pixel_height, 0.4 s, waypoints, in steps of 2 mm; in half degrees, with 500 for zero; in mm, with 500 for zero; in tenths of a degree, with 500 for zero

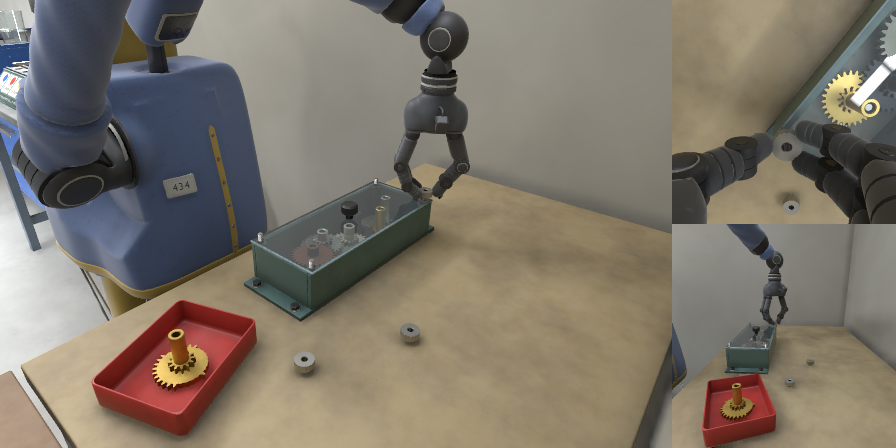R 174 358 798, 0 100 0, -99 0 12, 17, tips 0 -21 176, 15 19 177, -15 18 177. Base. Camera 1283, 0 48 88, 100 0 0

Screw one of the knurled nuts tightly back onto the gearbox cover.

R426186463499599500485t500510496i500493497m500492497 B500500500
